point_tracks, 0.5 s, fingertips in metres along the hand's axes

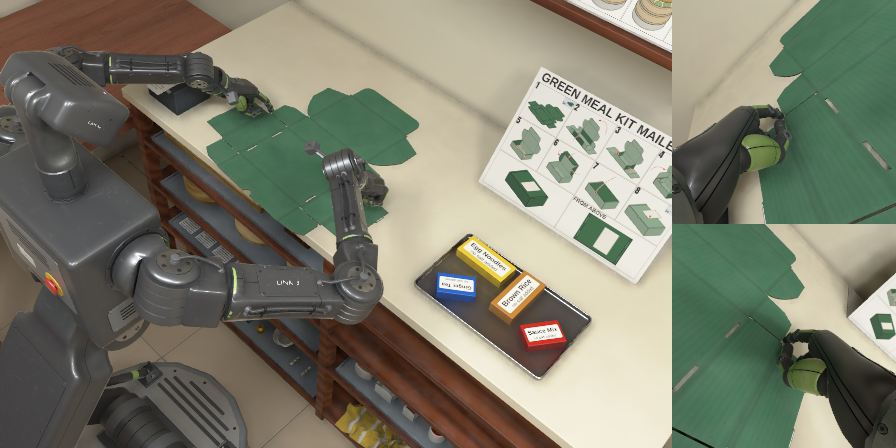R 51 -38 1642, -11 68 72, 69 -47 55, 0, tips 33 78 95, 29 112 121, 6 40 64, -10 37 59, -22 37 55. L -227 -268 1833, -1 64 77, -76 49 -43, 0, tips 33 -78 94, 28 -114 120, 5 -41 64, -10 -38 59, -22 -38 55. Base. Camera 2084, 5 -65 -76
0: (364.7, 167.4, 1.556)
1: (354.4, 208.4, 1.637)
2: (360.3, 204.3, 1.648)
3 thumb: (0.033, 0.078, 0.095)
4 index: (0.029, 0.112, 0.121)
5 middle: (0.006, 0.040, 0.064)
6 ring: (-0.010, 0.037, 0.059)
7 little: (-0.022, 0.037, 0.055)
10: (241.7, 80.2, 1.741)
11: (242.5, 119.4, 1.829)
12: (248.9, 116.0, 1.838)
13 thumb: (0.033, -0.078, 0.094)
14 index: (0.028, -0.114, 0.120)
15 middle: (0.005, -0.041, 0.064)
16 ring: (-0.010, -0.038, 0.059)
17 little: (-0.022, -0.038, 0.055)
base: (0.000, 0.000, 0.000)

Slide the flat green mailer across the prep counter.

0: (356.1, 191.0, 1.516)
1: (345.6, 232.8, 1.595)
2: (351.4, 228.4, 1.607)
4 index: (0.029, 0.103, 0.124)
5 middle: (0.006, 0.041, 0.063)
10: (229.7, 100.8, 1.695)
11: (226.6, 141.9, 1.775)
12: (233.2, 138.8, 1.786)
14 index: (0.031, -0.099, 0.125)
15 middle: (0.005, -0.040, 0.064)
17 little: (-0.022, -0.037, 0.055)
